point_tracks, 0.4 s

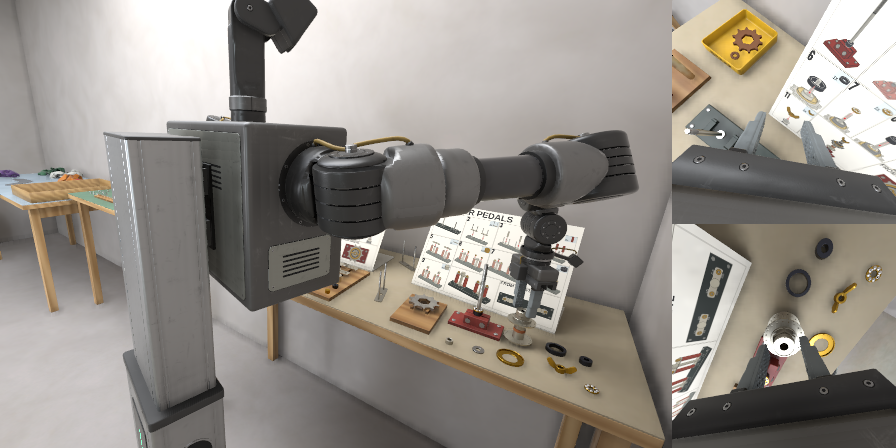R 464 204 808, -5 96 27, 5 27 -96, 42. L -184 -38 1342, 6 60 80, 99 8 -13, 50. Base. Camera 488, 5 -96 -27
0: (533.7, 260.6, 0.776)
1: (516.1, 299.8, 0.838)
2: (531.5, 312.8, 0.778)
10: (284.7, 194.0, 1.246)
11: (298.3, 214.3, 1.337)
12: (281.8, 212.9, 1.346)
base: (0.000, 0.000, 0.000)

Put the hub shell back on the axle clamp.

0: (532.6, 264.1, 0.779)
1: (515.1, 302.9, 0.841)
2: (530.5, 316.1, 0.781)
10: (284.6, 194.0, 1.246)
11: (298.3, 214.3, 1.337)
12: (281.7, 212.9, 1.346)
